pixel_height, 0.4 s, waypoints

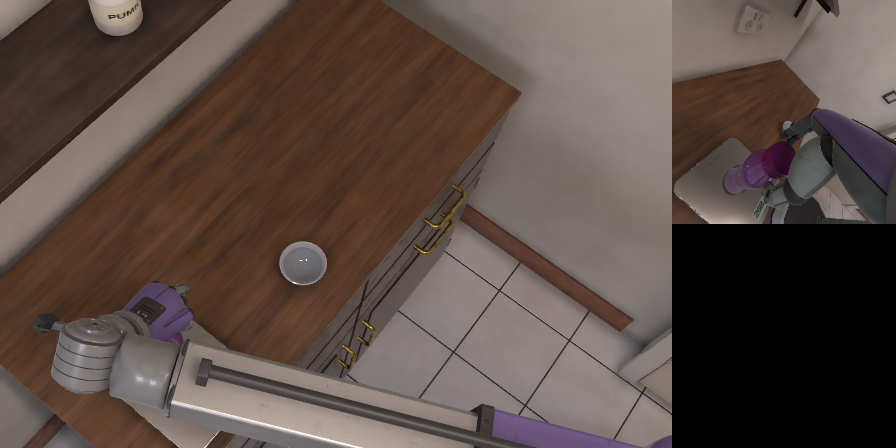R -171 1099 371, 0 100 0, 49 0 87, 64, tips 15 7 122, 24 87 123, 7 86 123, -9 30 75, -18 31 67. Camera 1335, 6 90 44, 100 -7 0

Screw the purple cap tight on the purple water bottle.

R155325236500468501499t500500499i500500500m500501500r499501503l500501503
